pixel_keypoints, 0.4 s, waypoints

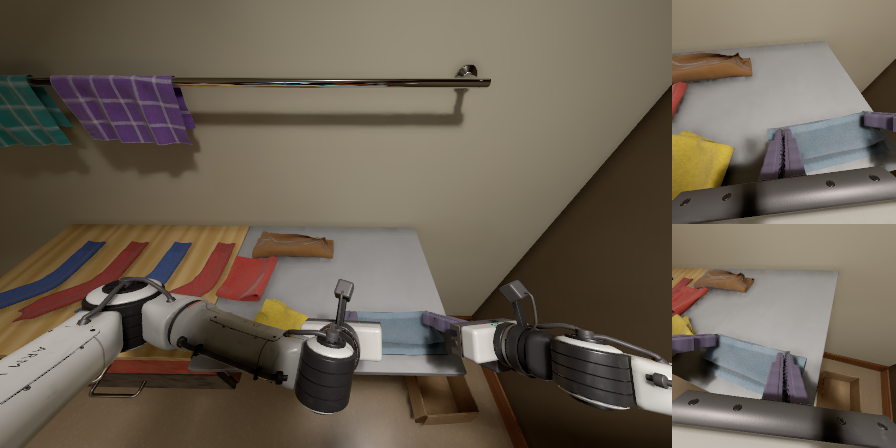R 214 214 506, -33 16 93, 94 7 33, 5. L 34 212 506, 17 17 97, 98 -2 -17, 4. Base. Head 0 42. Camera 1304, 0 -74 -67

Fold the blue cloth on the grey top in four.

R641675502586643502597641507 L506675504520643504506641506 B500500500
